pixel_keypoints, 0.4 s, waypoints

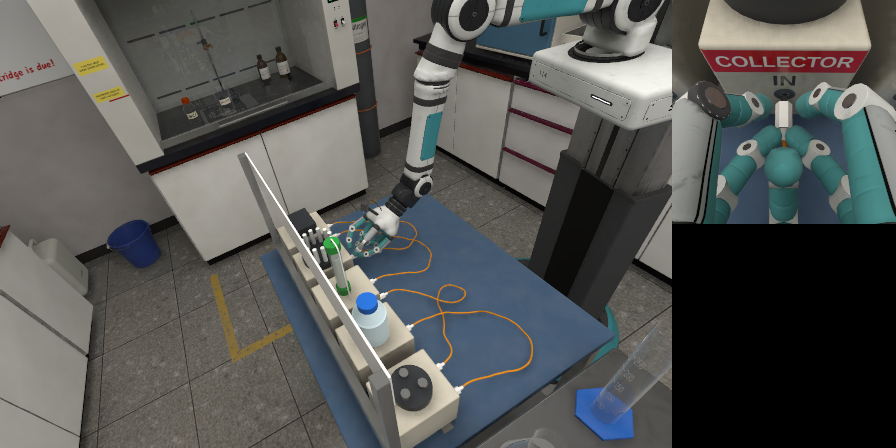R 67 78 987, -61 77 19, 26 -2 96, 23, tips 0 -28 146, 27 -9 147, 5 8 147, 12 -17 93, -10 -2 147. Base. Camera 775, -18 -73 -66

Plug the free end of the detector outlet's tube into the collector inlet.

R546492498519541502520538493t500500500i500500500m495496497r500500500l505503497 B500500500
